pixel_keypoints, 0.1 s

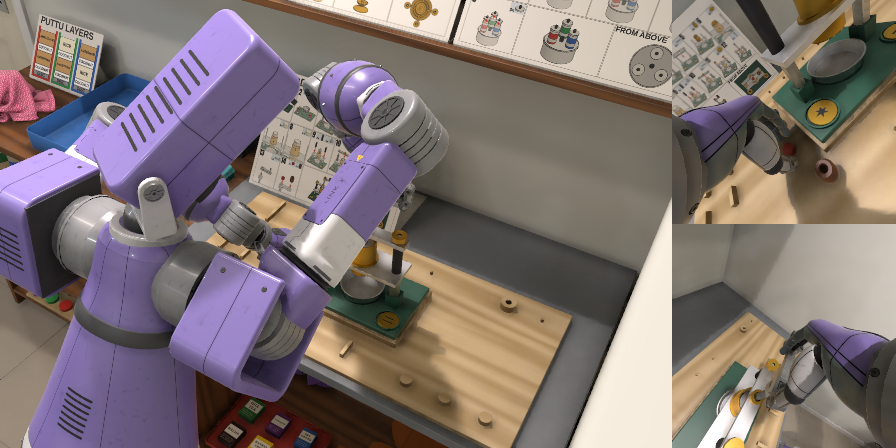R 83 -57 1286, -1 78 63, 87 32 -38, 74, tips 14 2 124, 24 85 126, 6 97 126, -10 43 55. L -104 107 1506, 0 76 65, -74 44 -51, 34, tips 15 -22 124, 24 -71 125, 6 -71 125, -10 -40 66. Base. Camera 1100, 1 -76 -65

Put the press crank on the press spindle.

R549356489521429490569453489t501498500i500504500m500503500r500500500 L449513502443582503460568501t499496500i500504500m500505500r500500500
